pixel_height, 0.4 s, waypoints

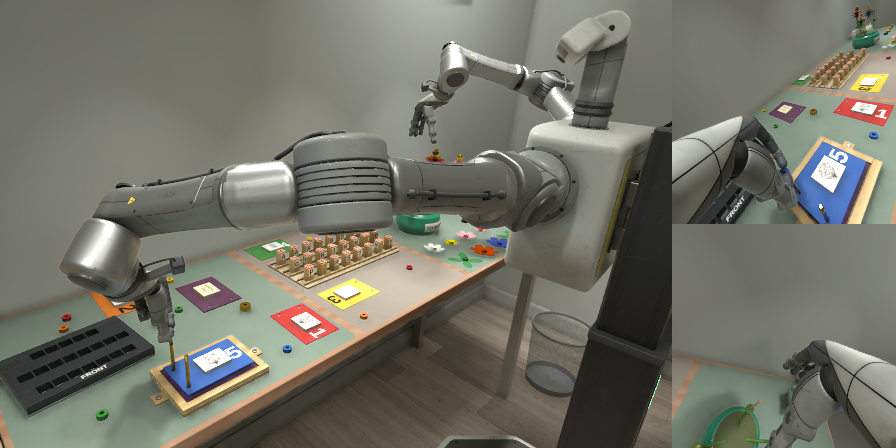R 290 251 1464, 0 100 0, -31 0 95, 104, tips 9 -10 133, 25 112 135, 7 113 135, -11 113 131. L -262 463 657, 23 97 7, 28 0 -96, 2, tips 17 -37 122, 19 -63 124, 7 -47 73, -11 -45 65. Base. Camera 569, 2 36 93, 100 -5 0

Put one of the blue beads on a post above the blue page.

R421135318500500500500 L170332101502500499498t500495498i500504498m500500500r500500500 B500500500
